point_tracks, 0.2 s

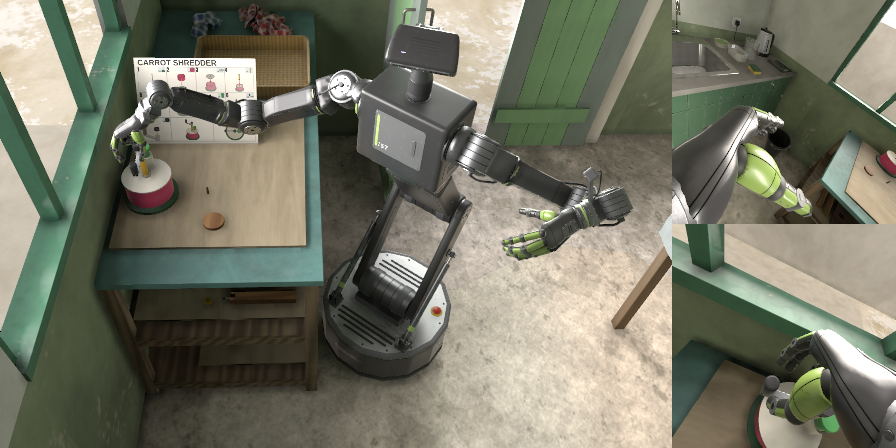R -609 -198 1852, -3 82 57, -100 -1 -3, 41, tips 15 19 124, 24 75 126, 6 75 125, -10 40 64, -21 39 56. L 425 8 1472, -77 -2 64, 49 -67 57, 96, tips 15 12 123, 21 -106 124, 4 -106 125, -13 -107 122, -28 -104 102. Base. Camera 1575, 3 -64 -77
0: (123.9, 119.5, 1.784)
1: (140.9, 156.7, 1.853)
2: (120.2, 156.3, 1.851)
3: (0.015, 0.019, 0.124)
4: (0.024, 0.075, 0.126)
5: (0.006, 0.075, 0.125)
6: (-0.010, 0.040, 0.064)
7: (-0.021, 0.039, 0.056)
10: (565.7, 227.6, 1.395)
11: (522.4, 210.4, 1.505)
12: (506.6, 243.2, 1.439)
13: (0.015, 0.012, 0.123)
14: (0.021, -0.106, 0.124)
15: (0.004, -0.106, 0.125)
16: (-0.013, -0.107, 0.122)
17: (-0.028, -0.104, 0.102)
base: (0.000, 0.000, 0.000)

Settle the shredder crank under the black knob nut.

0: (121.1, 104.6, 1.754)
1: (138.6, 143.0, 1.822)
2: (117.4, 142.8, 1.820)
4: (0.023, 0.075, 0.126)
6: (-0.010, 0.040, 0.065)
7: (-0.021, 0.039, 0.058)
10: (565.9, 227.6, 1.395)
11: (522.6, 210.3, 1.505)
12: (506.7, 243.1, 1.439)
